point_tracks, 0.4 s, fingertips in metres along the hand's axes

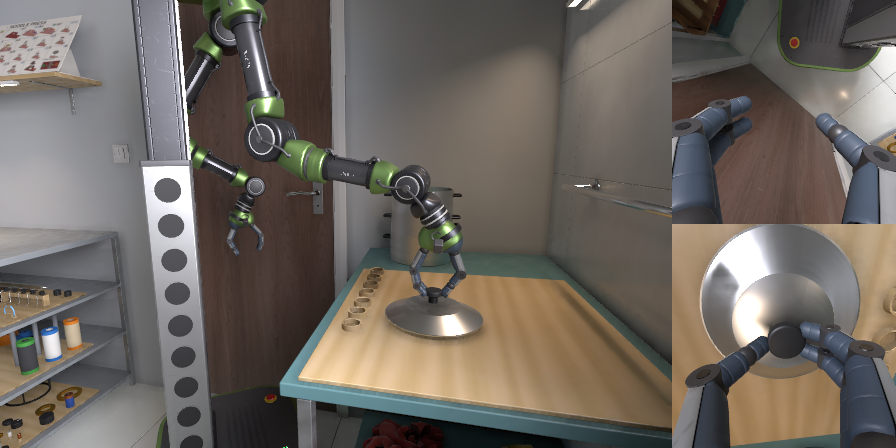R 215 142 812, -5 98 20, -97 -9 21, 27, tips 0 -21 144, 12 23 146, -12 22 146. L -328 93 1392, 15 96 22, -93 22 -30, 64, tips 0 41 145, 12 -40 146, -12 -40 146. Base. Camera 1163, -1 -98 -18
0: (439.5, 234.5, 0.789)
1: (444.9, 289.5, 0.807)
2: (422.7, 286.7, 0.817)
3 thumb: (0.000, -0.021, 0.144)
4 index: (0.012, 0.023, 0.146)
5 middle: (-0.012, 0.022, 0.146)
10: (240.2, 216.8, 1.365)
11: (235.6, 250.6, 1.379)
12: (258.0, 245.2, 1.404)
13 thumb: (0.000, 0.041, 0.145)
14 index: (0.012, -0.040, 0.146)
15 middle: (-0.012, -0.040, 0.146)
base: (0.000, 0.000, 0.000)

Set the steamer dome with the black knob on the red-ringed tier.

0: (439.7, 205.0, 0.795)
1: (441.3, 260.0, 0.815)
2: (426.2, 258.4, 0.821)
3 thumb: (0.000, 0.002, 0.134)
4 index: (0.012, 0.003, 0.139)
5 middle: (-0.012, 0.003, 0.139)
10: (240.4, 216.8, 1.365)
11: (235.7, 250.6, 1.379)
12: (258.3, 245.2, 1.404)
